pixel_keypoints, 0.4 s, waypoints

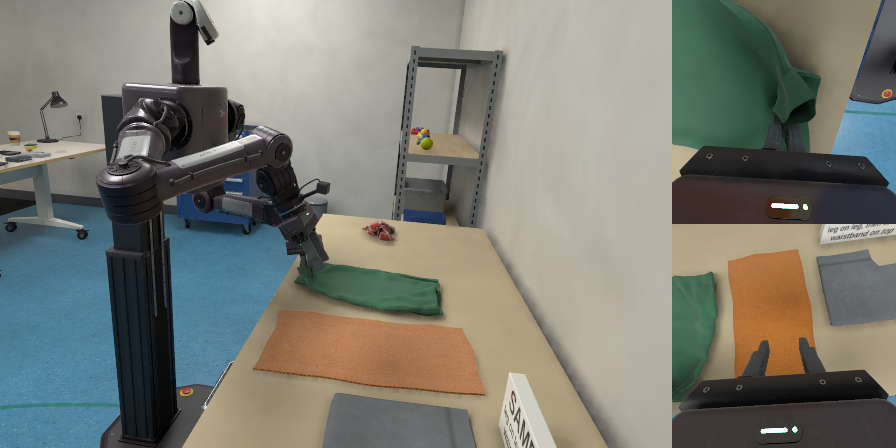R -34 81 1029, 46 87 18, -16 28 -95, 42. L -88 158 1506, 14 95 27, -98 9 17, 7. Base. Camera 1417, 6 -95 -29

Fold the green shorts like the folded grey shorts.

R458483500 L469521500468573501479572500
